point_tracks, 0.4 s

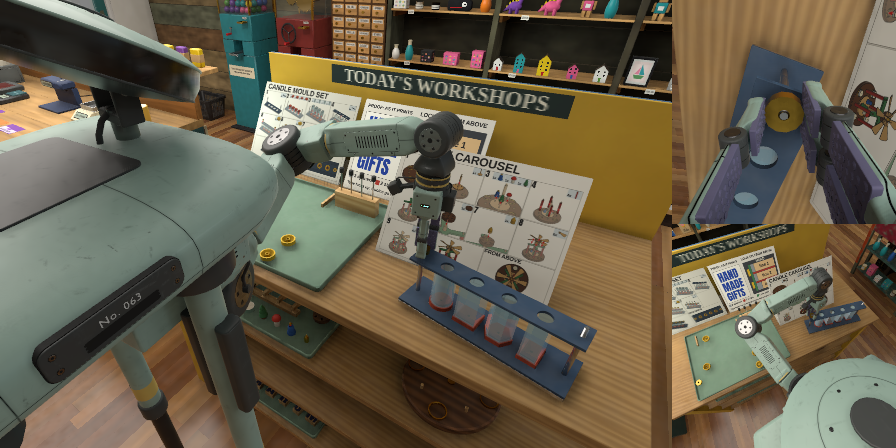R 186 45 831, 2 83 56, 41 -51 75, 27. Base. Camera 652, -2 -83 -56
0: (429.3, 195.0, 0.764)
1: (420.0, 250.4, 0.814)
2: (425.4, 238.2, 0.849)
base: (0.000, 0.000, 0.000)

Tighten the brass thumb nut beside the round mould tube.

0: (429.7, 195.2, 0.764)
1: (419.8, 252.1, 0.809)
2: (426.1, 237.1, 0.852)
